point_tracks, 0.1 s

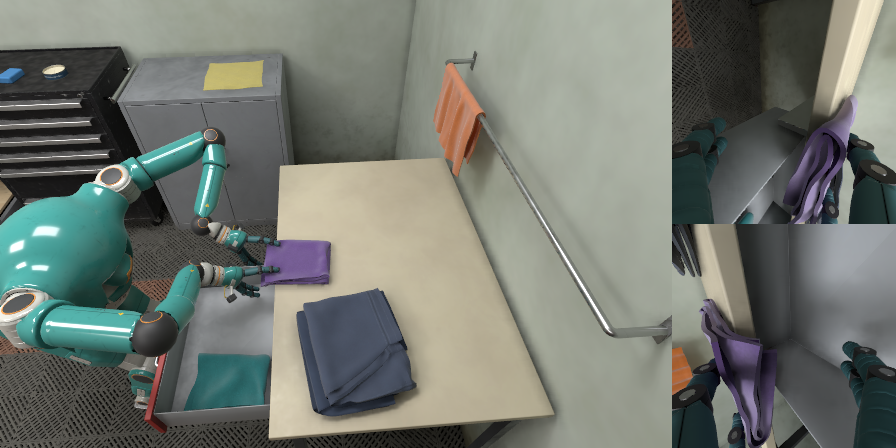R -231 187 1232, 80 19 56, -55 59 59, 126, tips 0 -72 145, 12 71 146, -12 72 147. L -239 108 1303, 84 45 32, 54 -60 -59, 126, tips 0 73 146, 12 -71 147, -12 -71 146. Base. Camera 1802, 0 -67 -74
0: (228.5, 276.2, 1.164)
1: (274.3, 268.7, 1.189)
2: (254.3, 291.2, 1.275)
3: (0.000, -0.072, 0.145)
4: (0.012, 0.071, 0.146)
5: (-0.012, 0.072, 0.147)
10: (233.4, 239.2, 1.265)
11: (275.1, 242.2, 1.260)
12: (256.6, 265.6, 1.346)
13: (0.000, 0.073, 0.146)
14: (0.012, -0.071, 0.147)
15: (-0.012, -0.071, 0.146)
base: (0.000, 0.000, 0.000)

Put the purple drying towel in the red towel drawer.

0: (229.1, 276.4, 1.165)
1: (274.0, 269.1, 1.190)
2: (256.3, 290.5, 1.272)
3: (0.000, -0.067, 0.145)
4: (0.012, 0.066, 0.146)
5: (-0.012, 0.067, 0.147)
10: (233.9, 239.6, 1.265)
11: (274.9, 242.6, 1.261)
12: (258.5, 264.8, 1.343)
13: (0.000, 0.068, 0.146)
14: (0.012, -0.067, 0.146)
15: (-0.012, -0.066, 0.146)
